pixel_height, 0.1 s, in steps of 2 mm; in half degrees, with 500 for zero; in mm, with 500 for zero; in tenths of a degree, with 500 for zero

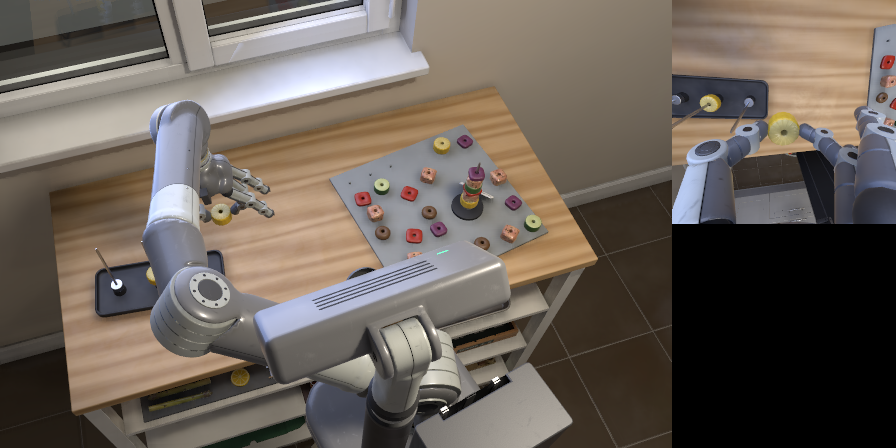R -246 1193 804, 11 99 3, 97 -11 21, 38, tips 0 -32 175, 30 100 175, 0 29 178, -30 99 175. Base. Camera 2266, 0 84 54, 100 0 0

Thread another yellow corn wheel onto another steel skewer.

R196217540499503501486t500508498i500500500m500490498r500500500 B500500500
